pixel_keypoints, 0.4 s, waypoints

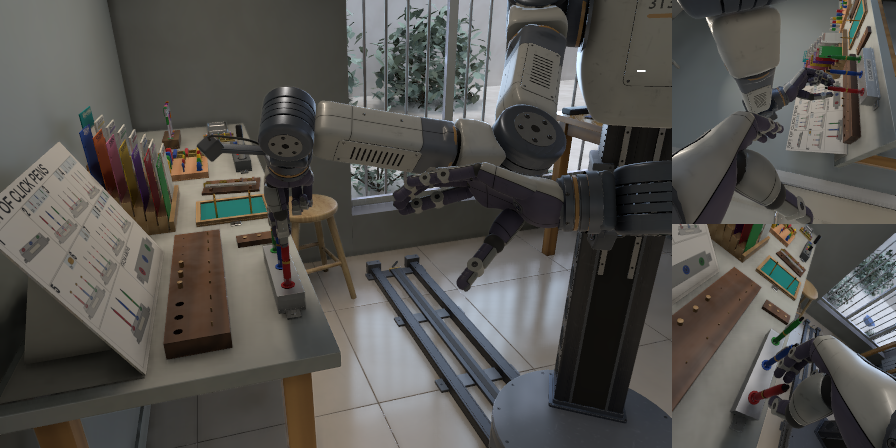R -86 15 798, 4 92 39, -17 -38 91, 23, tips 15 28 124, 24 65 126, 7 66 125, -9 40 65, -22 40 59. L 114 19 572, -81 58 4, 49 72 -49, 96, tips 15 12 123, 21 -106 124, 4 -106 125, -13 -107 122, -28 -104 102. Base. Camera 453, -4 -92 -39

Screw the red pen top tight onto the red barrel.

R440405498458516514437510485t500500500i500500500m500500500r499500501l500500500 L683432500 B500500500
